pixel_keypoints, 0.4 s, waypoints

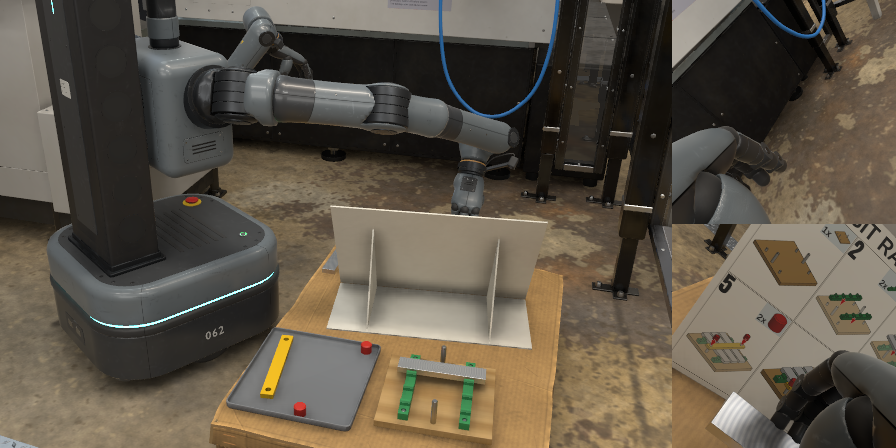R 303 24 1657, -5 89 46, -30 43 -85, 26, tips 16 26 123, 25 68 124, 6 68 124, -13 41 57. L -120 -387 2058, -1 90 43, -77 27 -58, 96, tips 17 13 122, 29 -106 123, 6 -107 125, -18 -107 121. Base. Camera 1000, 1 -90 -43

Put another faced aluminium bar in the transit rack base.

R664410444655478446653488453t504534487i499484495m500483493r500500500 L457235500
